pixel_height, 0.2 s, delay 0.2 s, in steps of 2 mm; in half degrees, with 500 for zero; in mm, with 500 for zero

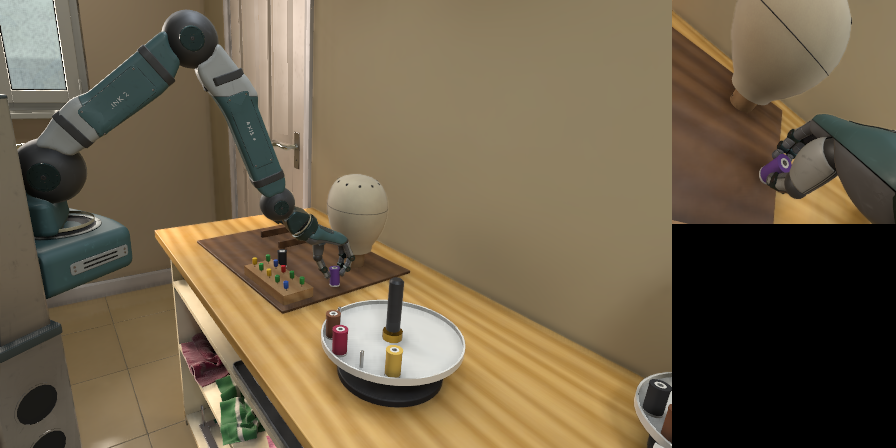R 11 455 1002, 15 99 6, 92 -16 36, 18, tips 15 28 124, 25 60 125, 6 62 124. Camera 1308, 1 32 95, 100 -3 0

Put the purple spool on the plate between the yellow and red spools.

R336266446500512500485t502516495i498492497m499495498
